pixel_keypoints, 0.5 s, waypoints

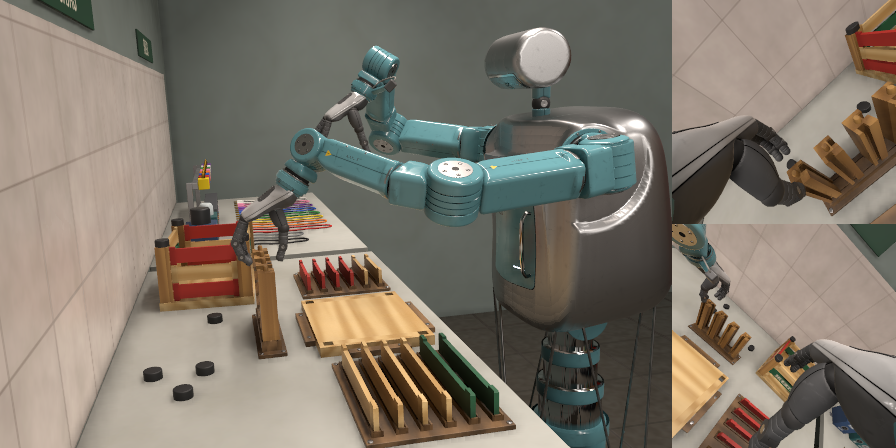R 15 -171 1568, 5 98 19, -98 8 -15, 96, tips 15 -12 123, 21 106 124, 4 106 125. L -137 60 1270, 5 98 19, 98 -8 15, 44, tips 15 -17 124, 21 -76 125, 4 -77 125. Base. Camera 1338, -5 -98 -19

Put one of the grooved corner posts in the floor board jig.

R497317493522393492477397493t500510501i500490501m500490500 L425488508442578507417581509t500493500i500508500m500508500 B500500500
